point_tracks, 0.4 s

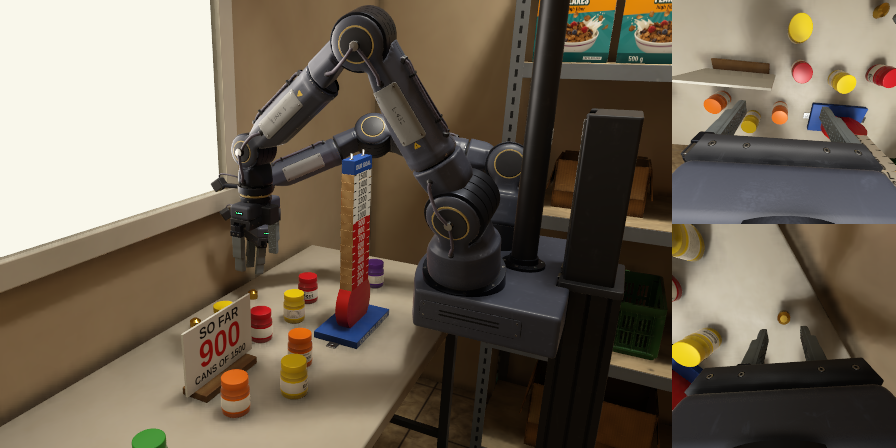R -214 111 1433, -11 96 24, -54 -26 80, 46. L -163 66 1133, -1 95 30, 46 -26 85, 107. Base. Camera 626, 1 -95 -30
0: (257.0, 221.1, 1.404)
1: (259.2, 269.2, 1.406)
2: (248.6, 261.1, 1.459)
10: (255.0, 199.2, 1.097)
11: (273.7, 246.0, 1.187)
12: (238.0, 264.8, 1.079)
base: (0.000, 0.000, 0.000)

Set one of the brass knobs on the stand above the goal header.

0: (256.6, 227.2, 1.408)
1: (258.6, 275.1, 1.411)
2: (248.1, 266.7, 1.464)
